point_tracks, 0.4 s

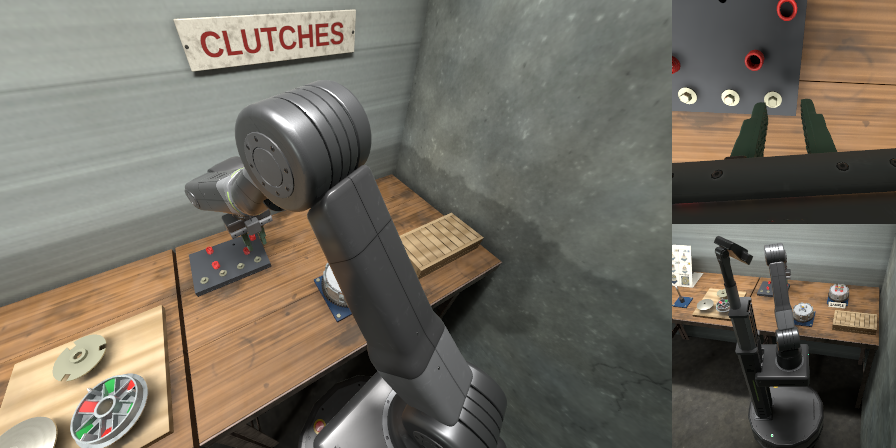R -228 54 713, 1 71 70, 80 -43 42, 30. Base. Head 50 45. Camera 1476, 0 -71 -71
0: (244.4, 210.7, 0.628)
1: (247.0, 246.0, 0.702)
2: (263.5, 238.0, 0.723)
base: (0.000, 0.000, 0.000)
head: (0.873, 0.784)

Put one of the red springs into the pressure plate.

0: (230.9, 211.3, 0.654)
1: (234.5, 245.5, 0.727)
2: (250.6, 237.5, 0.750)
